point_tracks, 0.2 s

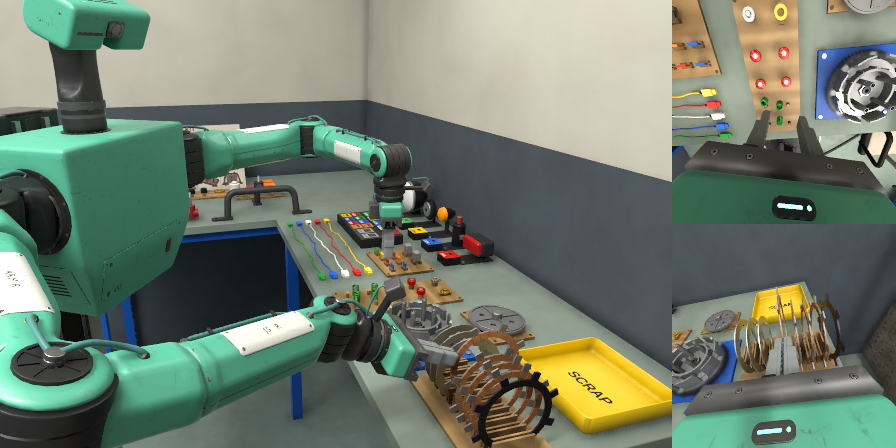R 171 204 783, 89 28 36, 27 31 -91, 1. L 120 58 1180, 0 95 33, 1 33 -95, 40. Base. Camera 585, 0 -95 -33
0: (379.2, 340.0, 0.739)
1: (442.5, 351.2, 0.793)
2: (449.1, 358.8, 0.773)
10: (388.3, 198.6, 1.141)
11: (387.9, 253.0, 1.152)
12: (385.1, 243.4, 1.208)
base: (0.000, 0.000, 0.000)

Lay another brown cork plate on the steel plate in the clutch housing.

0: (379.5, 310.9, 0.725)
1: (444.2, 324.4, 0.778)
2: (450.5, 331.0, 0.759)
10: (388.1, 198.6, 1.141)
11: (387.8, 253.0, 1.152)
12: (385.0, 243.5, 1.208)
